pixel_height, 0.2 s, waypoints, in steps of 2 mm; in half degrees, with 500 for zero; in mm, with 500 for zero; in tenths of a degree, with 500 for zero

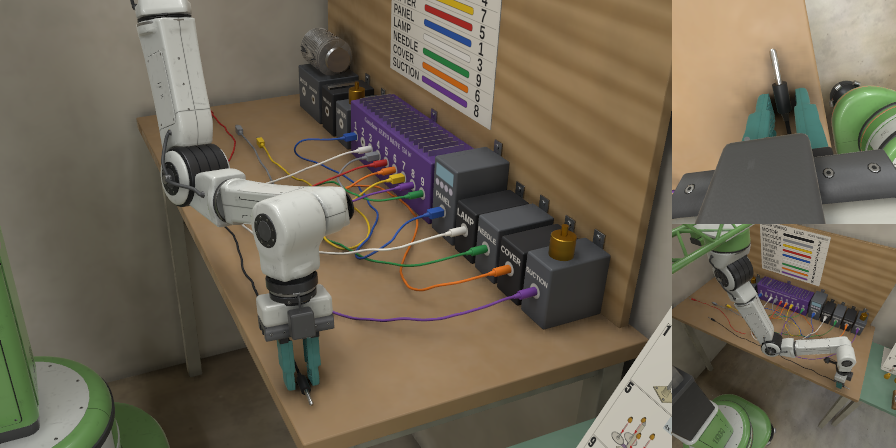R -59 698 842, 6 98 -18, -95 0 -30, 24. Base. Camera 1553, -1 48 88, 100 2 0

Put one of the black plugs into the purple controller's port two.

R300374428500500500476 B500500500
